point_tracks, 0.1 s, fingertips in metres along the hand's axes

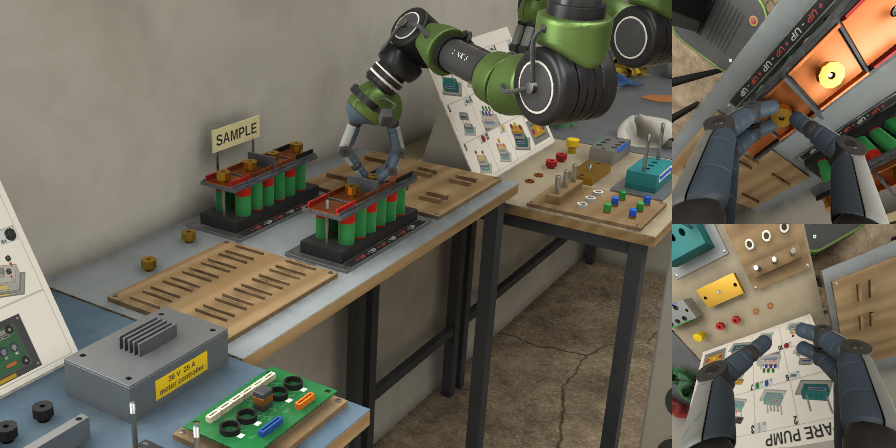R 395 -317 1936, -2 93 36, -76 22 -62, 26, tips 0 -22 145, 12 21 146, -12 21 147. L 60 -85 1601, -2 93 35, -99 2 -12, 11, tips 0 14 143, 12 -14 145, -12 -14 145. Base. Camera 1463, 2 -93 -37
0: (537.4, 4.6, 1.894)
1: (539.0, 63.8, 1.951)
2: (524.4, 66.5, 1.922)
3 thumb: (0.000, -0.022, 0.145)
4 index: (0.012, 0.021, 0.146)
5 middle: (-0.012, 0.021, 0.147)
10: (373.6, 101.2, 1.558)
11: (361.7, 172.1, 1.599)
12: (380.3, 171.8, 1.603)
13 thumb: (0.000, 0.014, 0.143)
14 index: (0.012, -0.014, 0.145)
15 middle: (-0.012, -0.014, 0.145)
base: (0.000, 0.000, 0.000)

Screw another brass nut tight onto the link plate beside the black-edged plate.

0: (537.4, 4.6, 1.894)
1: (538.9, 63.8, 1.951)
2: (524.4, 66.5, 1.922)
3 thumb: (0.000, -0.022, 0.146)
5 middle: (-0.012, 0.021, 0.146)
10: (373.7, 102.3, 1.558)
11: (364.8, 172.6, 1.601)
12: (376.9, 173.0, 1.601)
13 thumb: (0.000, -0.007, 0.132)
14 index: (0.012, 0.005, 0.137)
15 middle: (-0.012, 0.004, 0.138)
base: (0.000, 0.000, 0.001)
